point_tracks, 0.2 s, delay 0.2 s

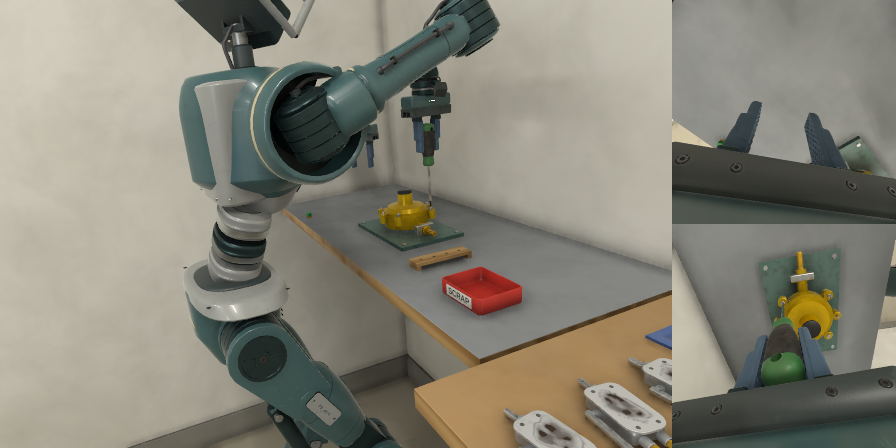R 220 -187 1104, 10 95 30, -90 21 -38, 33. L 84 -192 1462, 12 95 29, 84 6 -55, 50. Base. Camera 380, -11 -95 -29
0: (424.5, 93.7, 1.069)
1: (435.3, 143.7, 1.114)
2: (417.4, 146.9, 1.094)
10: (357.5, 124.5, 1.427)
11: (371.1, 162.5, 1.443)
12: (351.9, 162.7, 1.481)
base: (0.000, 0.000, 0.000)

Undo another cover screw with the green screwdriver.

0: (423.3, 94.1, 1.069)
1: (430.4, 145.4, 1.100)
2: (422.3, 145.7, 1.109)
10: (357.5, 124.5, 1.427)
11: (371.1, 162.6, 1.443)
12: (351.9, 162.7, 1.481)
